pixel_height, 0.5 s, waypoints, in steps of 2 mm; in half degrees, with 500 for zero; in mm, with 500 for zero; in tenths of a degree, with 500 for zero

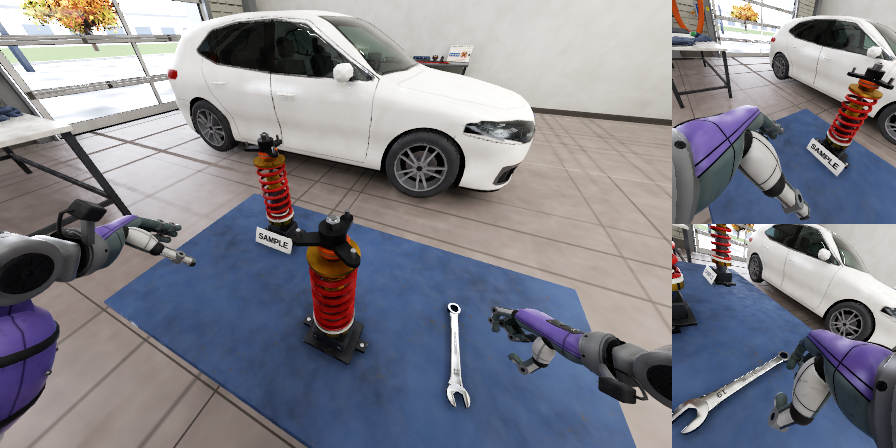R 343 494 194, -30 95 3, -14 -8 99, 24, tips 16 19 107, 17 74 108, 6 43 74, -10 40 66. L -307 315 311, 49 77 42, 66 -1 -75, 96, tips 15 12 123, 21 -105 124, 4 -106 126, -12 -107 122. Base. Camera 1266, 0 65 76, 100 0 0

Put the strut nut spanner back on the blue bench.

R520343393501555519500t500500500i500500500m500500500r500500500 L179243475t499501500i500499499m500499500 B500500500
